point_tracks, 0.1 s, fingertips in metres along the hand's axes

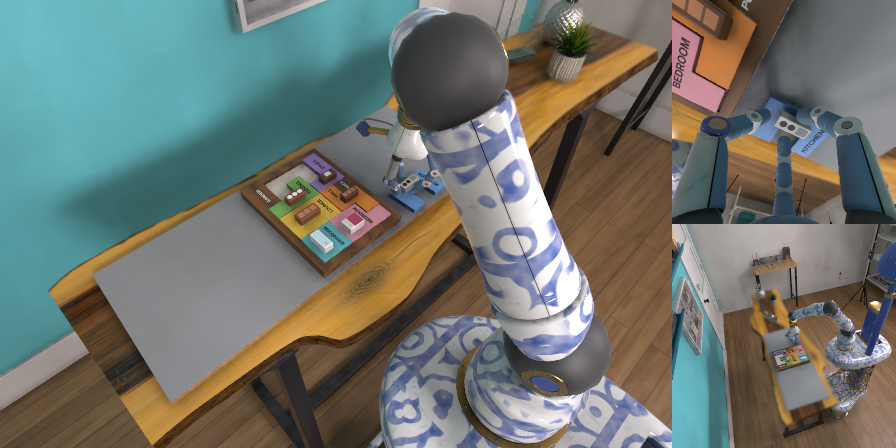R 140 -86 861, 2 64 77, 71 -55 44, 35, tips 0 -26 146, 22 13 146, -22 13 146. Base. Camera 658, -2 -64 -77
0: (411.3, 132.6, 0.769)
1: (395.6, 187.4, 0.849)
2: (413.0, 173.4, 0.874)
3 thumb: (0.000, -0.026, 0.146)
4 index: (0.022, 0.013, 0.146)
5 middle: (-0.022, 0.013, 0.146)
base: (0.000, 0.000, 0.000)

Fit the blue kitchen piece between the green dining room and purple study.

0: (410.5, 136.1, 0.774)
1: (396.0, 189.7, 0.855)
2: (411.8, 176.9, 0.877)
3 thumb: (0.000, -0.024, 0.145)
4 index: (0.020, 0.012, 0.145)
5 middle: (-0.019, 0.011, 0.145)
